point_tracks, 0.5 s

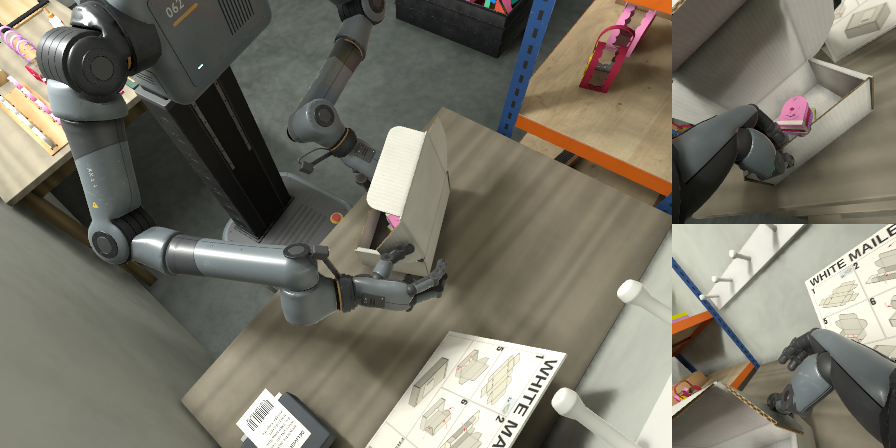R 153 63 750, 68 -52 51, 73 47 -50, 48, tips 17 16 123, 27 80 125, 6 80 125, -13 40 67. L 97 -69 953, 27 52 81, -88 -22 43, 0, tips 17 -38 123, 24 -52 123, 6 -50 124, -14 -43 56. Base. Camera 869, -15 -47 -87
0: (378.6, 300.5, 0.689)
1: (406.0, 249.0, 0.767)
2: (438.0, 268.7, 0.733)
3: (0.017, 0.016, 0.123)
4: (0.027, 0.080, 0.125)
5: (0.006, 0.080, 0.125)
6: (-0.013, 0.040, 0.067)
10: (367.3, 157.6, 0.855)
11: (374.1, 191.2, 0.957)
12: (382.3, 192.9, 0.949)
13: (0.017, -0.038, 0.123)
14: (0.024, -0.052, 0.123)
15: (0.006, -0.050, 0.124)
16: (-0.014, -0.043, 0.056)
base: (0.000, 0.000, 0.000)

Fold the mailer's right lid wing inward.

0: (410.3, 275.5, 0.676)
1: (410.8, 232.2, 0.781)
2: (450.5, 244.0, 0.755)
3: (0.017, 0.009, 0.124)
10: (368.8, 159.4, 0.859)
11: (375.4, 192.4, 0.962)
12: (383.6, 194.0, 0.953)
13: (0.022, -0.068, 0.108)
14: (0.023, -0.038, 0.116)
15: (0.006, -0.035, 0.114)
base: (0.000, 0.000, 0.001)
